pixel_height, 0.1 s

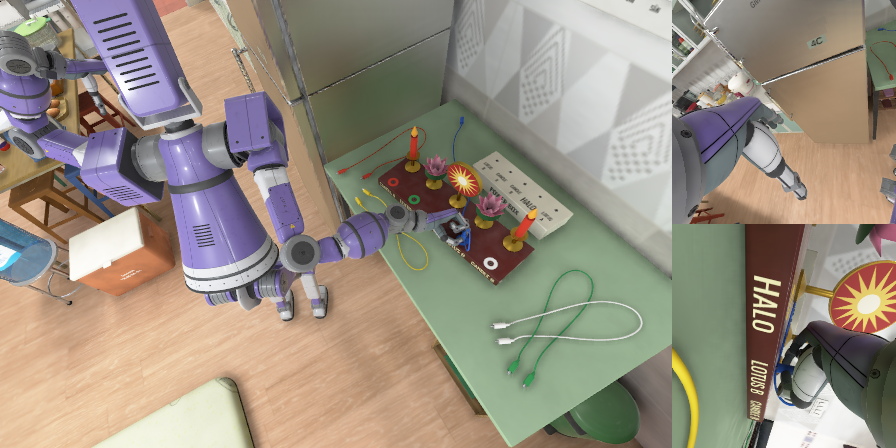R 235 877 428, 68 39 -62, 70 -8 71, 1, tips 14 35 106, 19 57 108, 6 45 62, -10 43 55. L -714 496 771, 1 100 0, -51 0 -86, 96, tips 15 12 123, 21 -106 124, 4 -106 125, -13 -107 122. Base. Camera 924, -14 85 50, 99 17 0

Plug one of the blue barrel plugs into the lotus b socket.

R465239045500501501499t507515492i502486491m500500500r500499500 L118096429500500500500 B500500500
